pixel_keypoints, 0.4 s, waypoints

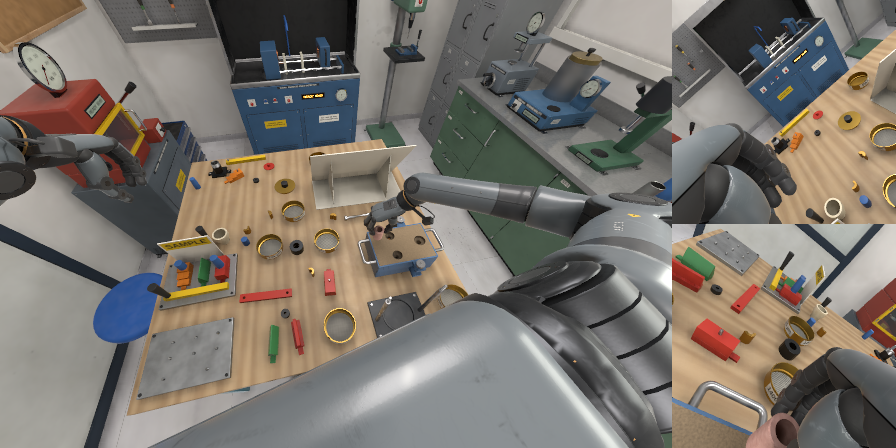R 149 21 772, -1 58 81, -100 -2 0, 27, tips 16 24 124, 25 67 125, 6 67 124, -14 43 56. L -388 -69 422, 0 58 81, 13 81 -57, 26, tips 16 -25 124, 25 -68 124, 6 -68 125, -13 -40 67. Base. Head -22 54. Camera 1647, 0 -59 -81

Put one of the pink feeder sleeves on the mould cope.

R566470513563503512553504510t501514497i499492498m500495498r500500500 L233356501290458496300429504t500500500i500500500m500500500r500500500 B500500500
